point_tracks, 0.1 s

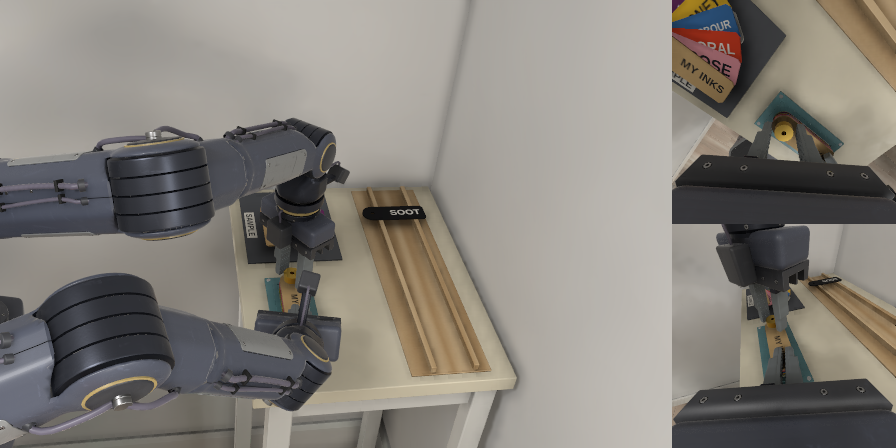R -52 128 1119, -1 -19 98, 99 10 3, 4. L -66 74 1184, -10 79 60, 70 49 -52, 34. Base. Camera 825, 10 -79 -61
0: (295.8, 340.7, 1.001)
1: (290.5, 311.7, 1.118)
2: (307.1, 313.4, 1.119)
10: (297.2, 208.6, 1.111)
11: (303.4, 281.3, 1.170)
12: (279.5, 262.8, 1.198)
base: (0.000, 0.000, 0.000)

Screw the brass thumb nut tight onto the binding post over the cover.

0: (295.5, 341.7, 1.002)
1: (289.1, 313.0, 1.120)
2: (307.8, 314.8, 1.120)
10: (297.3, 208.9, 1.112)
11: (299.3, 278.4, 1.175)
12: (283.4, 266.1, 1.194)
